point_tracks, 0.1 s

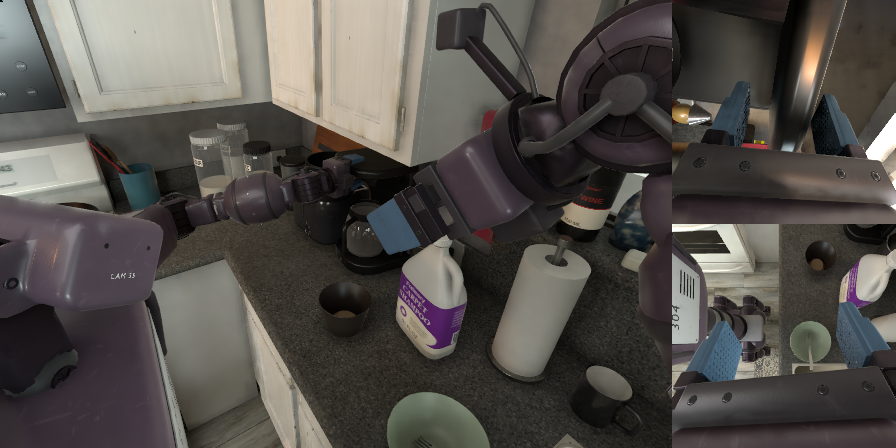R 83 -17 309, -39 27 88, 77 -42 47, 94. L 57 -150 967, 74 -34 58, 1 -86 -51, 61. Camera 700, 1 -86 -51
0: (557.3, 139.2, 0.203)
1: (383.1, 231.5, 0.282)
2: (466.4, 180.2, 0.336)
10: (322.7, 180.9, 0.897)
11: (355.9, 155.5, 0.947)
12: (354.8, 182.8, 0.988)

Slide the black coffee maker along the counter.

0: (557.3, 139.2, 0.203)
1: (383.2, 231.5, 0.282)
2: (466.4, 180.2, 0.336)
10: (322.8, 181.0, 0.897)
11: (355.6, 162.5, 0.957)
12: (355.1, 176.3, 0.978)
